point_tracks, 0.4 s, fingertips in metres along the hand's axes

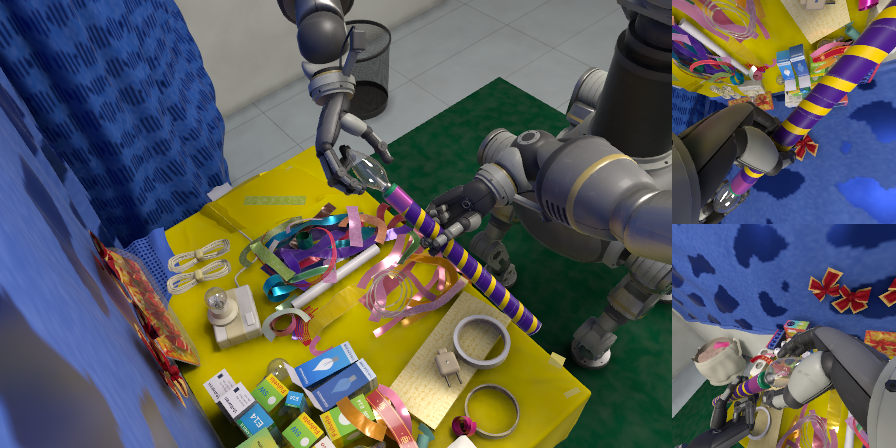R 48 -71 750, 72 69 7, -66 71 -27, 45, tips 13 10 105, 20 68 106, 5 68 106, -8 34 55, -18 33 50. L 133 28 748, -62 43 -65, 51 -41 -76, 0, tips 12 -32 103, 19 -44 104, 5 -42 104, -8 -37 47, -18 -35 43. Camera 879, -11 -63 -77
0: (306.2, 108.1, 0.742)
1: (385.1, 154.4, 0.759)
2: (354.5, 187.1, 0.742)
3 thumb: (0.013, 0.010, 0.105)
4 index: (0.020, 0.068, 0.106)
5 middle: (0.005, 0.068, 0.106)
6 ring: (-0.008, 0.034, 0.055)
7 little: (-0.018, 0.033, 0.050)
10: (473.6, 207.3, 0.826)
11: (438.1, 241.2, 0.740)
12: (428.5, 246.8, 0.755)
13 thumb: (0.012, -0.032, 0.103)
14 index: (0.019, -0.044, 0.104)
15 middle: (0.005, -0.042, 0.104)
16 ring: (-0.008, -0.037, 0.047)
17 little: (-0.018, -0.035, 0.043)

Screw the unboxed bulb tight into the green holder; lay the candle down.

0: (306.4, 107.7, 0.741)
1: (381.4, 157.5, 0.770)
2: (358.4, 183.5, 0.730)
10: (473.8, 206.9, 0.826)
11: (438.2, 240.7, 0.740)
12: (428.7, 246.3, 0.755)
13 thumb: (0.013, -0.042, 0.099)
14 index: (0.018, -0.038, 0.101)
15 middle: (0.005, -0.038, 0.101)
16 ring: (-0.008, -0.036, 0.047)
